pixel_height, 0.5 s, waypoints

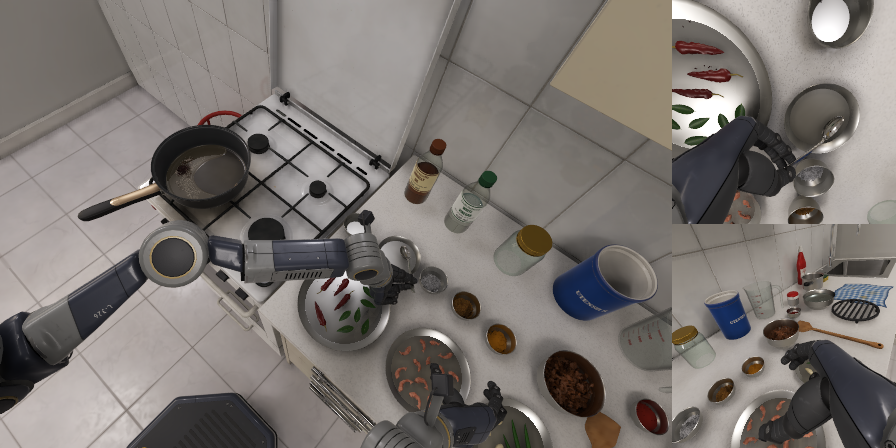R 274 673 76, 24 71 66, 94 0 -35, 84, tips 15 -3 125, 24 96 125, 6 96 125, -10 40 66, -22 39 59. L 226 776 296, 90 43 6, 44 -90 -1, 0, tips 15 -39 124, 23 -53 125, 7 -51 125, -11 -43 56, -22 -42 51. Camera 815, 7 87 49, 100 -8 0

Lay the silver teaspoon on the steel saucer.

R462380143500500500501t500500500i500500500m500500500r500500500l500500500 L407281035500500500500t499492497i500504499m499505497r500500500l501500500
